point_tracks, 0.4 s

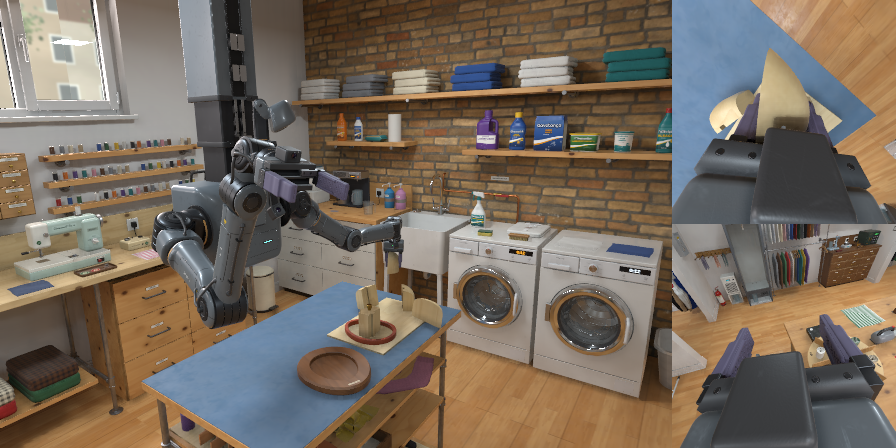R -31 -53 731, 61 36 -71, -77 7 -63, 94. L 280 195 2209, 3 94 33, 98 4 -20, 52. Base. Camera 903, -3 -97 -23
0: (277.3, 169.1, 0.816)
1: (342.8, 189.3, 0.767)
2: (286.2, 190.8, 0.695)
10: (392.8, 240.1, 2.170)
11: (400.0, 263.4, 2.202)
12: (385.1, 262.6, 2.217)
base: (0.000, 0.000, 0.000)

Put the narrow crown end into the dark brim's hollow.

0: (277.4, 169.2, 0.816)
1: (342.9, 189.4, 0.768)
2: (286.3, 191.0, 0.696)
10: (394.0, 246.2, 2.076)
11: (403.0, 269.2, 2.112)
12: (389.7, 269.4, 2.128)
